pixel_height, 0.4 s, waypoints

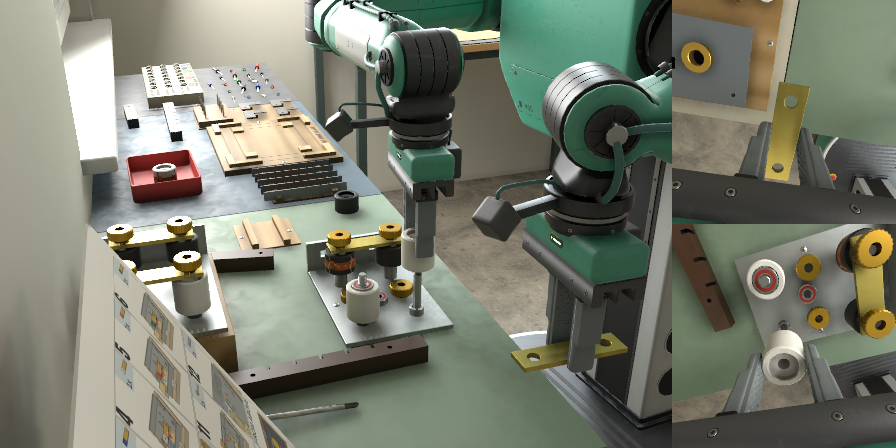R 86 394 807, 0 100 -1, -18 1 98, 39. L 194 380 555, 0 100 0, -27 0 96, 25. Base. Camera 504, -1 42 91, 100 3 0

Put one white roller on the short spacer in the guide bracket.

R417268068500500500490 L569345124500500500492 B500500500
